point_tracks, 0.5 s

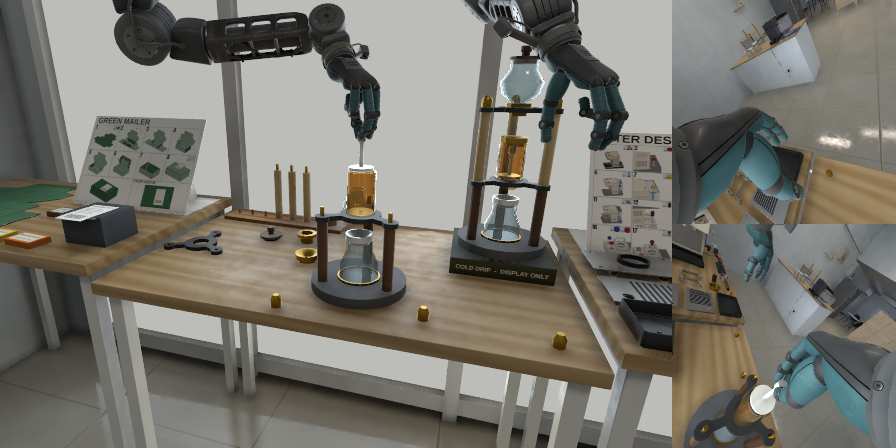R 50 -174 784, 3 97 24, 46 20 -87, 7, tips 15 33 124, 24 54 125, 6 57 126, -10 42 56. L 361 -133 637, -1 95 31, -45 -29 85, 69, tips 15 -5 125, 24 -89 126, 6 -89 125, -10 -40 66. Base. Camera 1146, 1 -95 -32
0: (361.0, 62.9, 0.755)
1: (358.1, 130.5, 0.795)
2: (365.4, 130.7, 0.772)
3: (0.015, 0.033, 0.124)
4: (0.024, 0.054, 0.125)
5: (0.006, 0.057, 0.126)
6: (-0.010, 0.042, 0.056)
10: (586.6, 51.8, 0.599)
11: (545.0, 133.3, 0.675)
12: (599.5, 139.7, 0.599)
13: (0.015, -0.005, 0.125)
14: (0.024, -0.089, 0.126)
15: (0.006, -0.089, 0.125)
16: (-0.010, -0.040, 0.066)
base: (0.000, 0.000, 0.000)

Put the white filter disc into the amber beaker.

0: (361.5, 67.5, 0.757)
1: (359.5, 134.8, 0.794)
2: (364.9, 135.0, 0.776)
3: (0.016, 0.047, 0.120)
4: (0.022, 0.047, 0.123)
5: (0.005, 0.049, 0.121)
6: (-0.010, 0.041, 0.057)
10: (586.6, 51.8, 0.599)
11: (545.0, 133.3, 0.674)
12: (599.5, 139.7, 0.599)
14: (0.024, -0.090, 0.126)
